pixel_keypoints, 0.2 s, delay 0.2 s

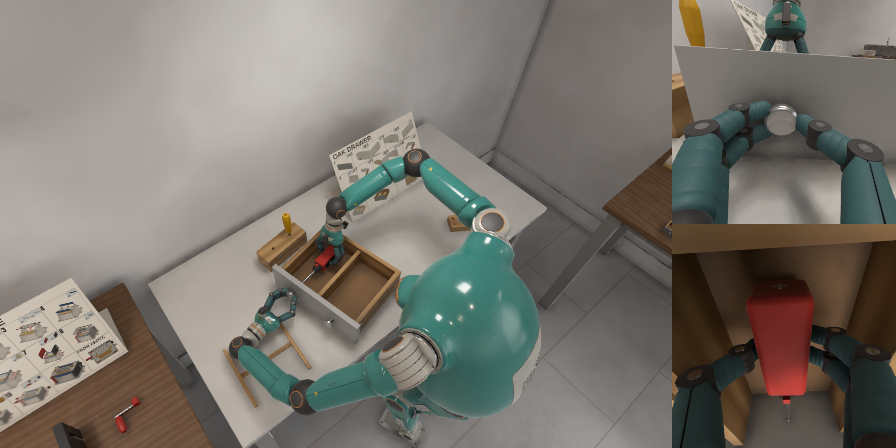R -30 121 1585, -14 75 65, 78 48 -39, 35, tips 0 -26 145, 12 26 146, -12 26 146. L -159 251 1484, 62 -62 48, 78 49 -39, 20, tips 0 18 144, 12 -20 146, -12 -18 145. Base. Camera 1403, -2 -60 -80

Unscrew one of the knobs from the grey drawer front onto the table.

R493514494484546492493554496t500543475i500464484m500465485 L430642502458608503452602500t500468481i500529487m500524491 B500500500
